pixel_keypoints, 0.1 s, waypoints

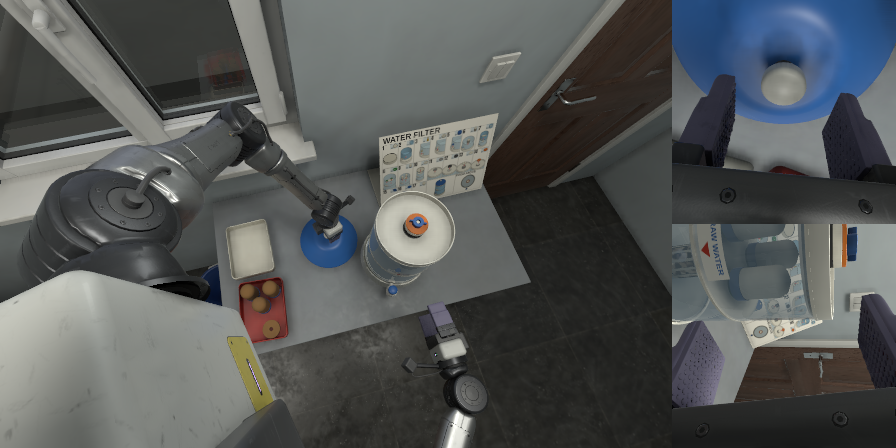R 234 222 710, -24 -82 52, -5 -53 -85, 94. L -26 21 989, 0 36 93, 55 78 -30, 62. Base. Head 60 69. Camera 1820, 0 -36 -93

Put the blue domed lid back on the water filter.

R616712501589642501600624501 L491489505498523505485495505 B500500500 E499500
